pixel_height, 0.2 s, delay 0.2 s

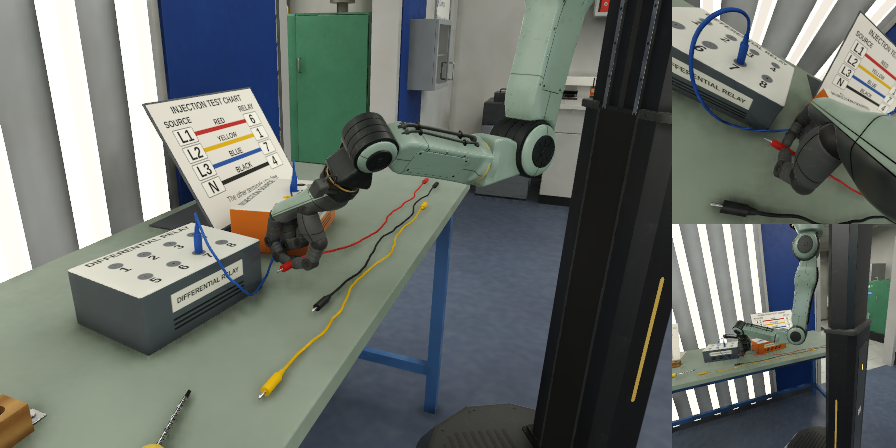R -71 369 795, -6 100 -6, -77 -1 63, 0, tips 23 46 127, 25 69 130, 8 54 76, -13 51 67. Base. Camera 400, 0 34 94, 100 0 0

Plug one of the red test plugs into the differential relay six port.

R275219122531481498500t503520489i504480488m500500501r500499501 B500500500
